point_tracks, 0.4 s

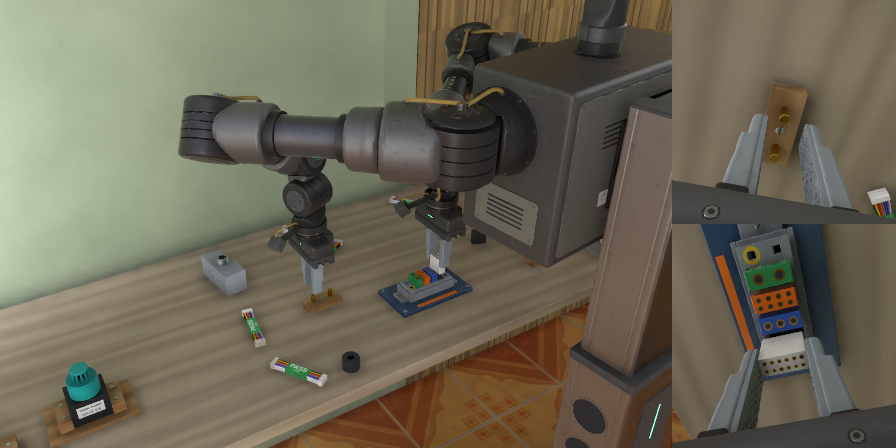R 215 69 1395, 3 86 51, -50 -43 76, 33. L -47 122 1360, 3 86 50, -50 -42 76, 26. Base. Camera 858, -3 -86 -51
0: (439.7, 206.1, 1.335)
1: (444.6, 261.7, 1.375)
2: (429.2, 250.0, 1.415)
10: (309.0, 232.3, 1.300)
11: (306.8, 276.8, 1.378)
12: (317.3, 287.8, 1.343)
base: (0.000, 0.000, 0.000)

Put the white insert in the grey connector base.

0: (439.5, 209.3, 1.340)
1: (439.4, 261.0, 1.393)
2: (433.6, 256.5, 1.408)
10: (309.0, 232.3, 1.300)
11: (306.7, 276.9, 1.378)
12: (317.2, 287.8, 1.343)
